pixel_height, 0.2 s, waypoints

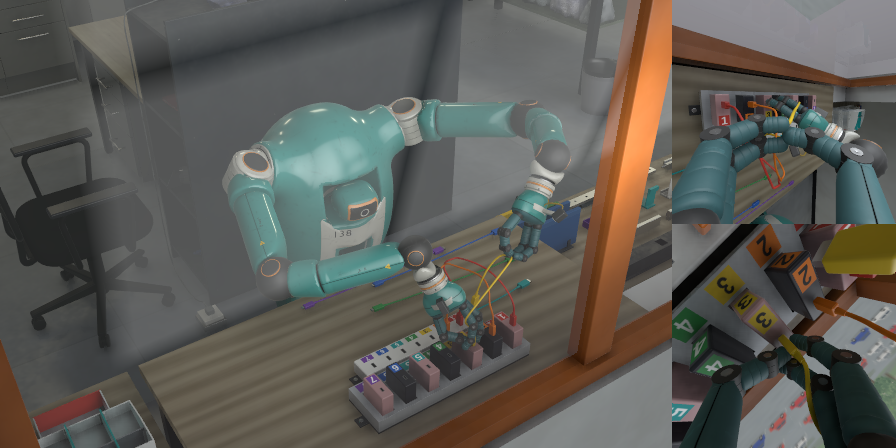R 240 1134 1236, 48 84 -24, 87 -50 -1, 0, tips 0 -1 139, 12 13 147, -12 -10 140. L 325 976 1314, -43 71 -56, -66 -67 -35, 0, tips 0 7 129, 12 -3 131, -12 -3 130. Base. Camera 1233, -2 55 83, 100 4 0

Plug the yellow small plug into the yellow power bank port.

R468344090500500503500t500524483i500467482m500484489 L509257258500500500500t500488491i500509493m500510494
